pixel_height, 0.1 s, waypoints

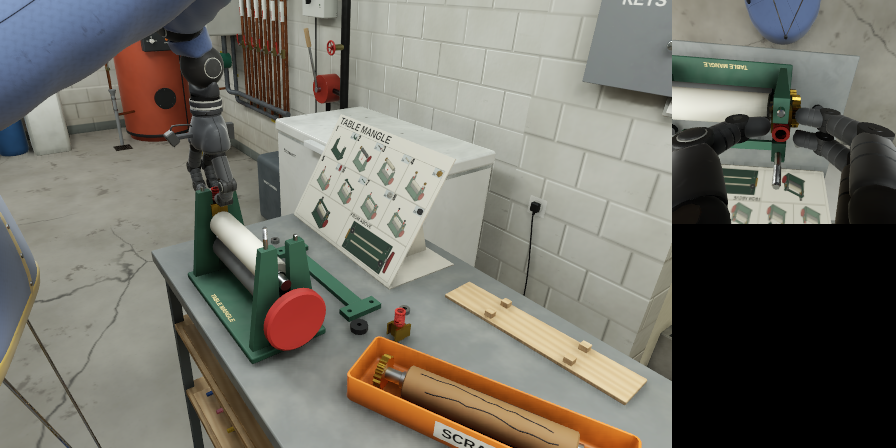R -241 403 902, 0 100 0, -57 -1 82, 27, tips 0 -27 158, 15 22 160, -15 22 160. Camera 581, 1 45 89, 100 -2 0

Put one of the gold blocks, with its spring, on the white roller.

R214185206500501500507t500496500i500505500m500505500
